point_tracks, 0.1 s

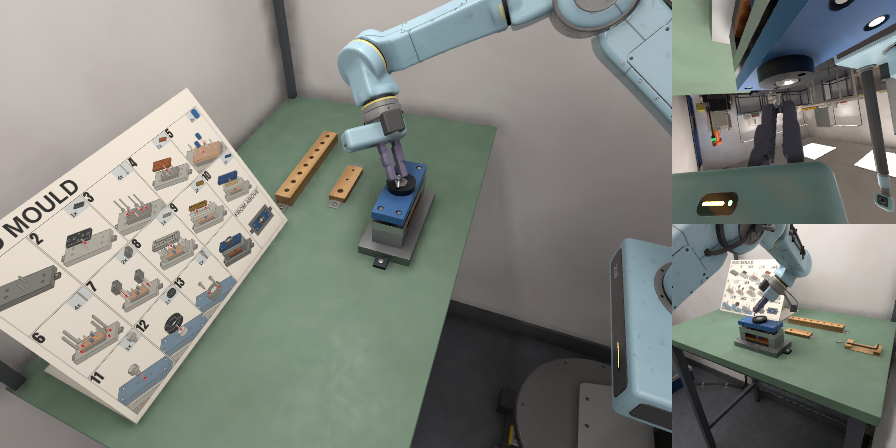R 107 -90 684, 28 96 1, 94 -27 18, 9. Camera 570, -6 -70 -71
0: (378.2, 102.4, 0.684)
1: (390.0, 172.4, 0.682)
2: (405.5, 168.2, 0.687)

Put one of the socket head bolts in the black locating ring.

0: (378.2, 103.5, 0.685)
1: (392.2, 172.7, 0.684)
2: (403.2, 169.7, 0.687)
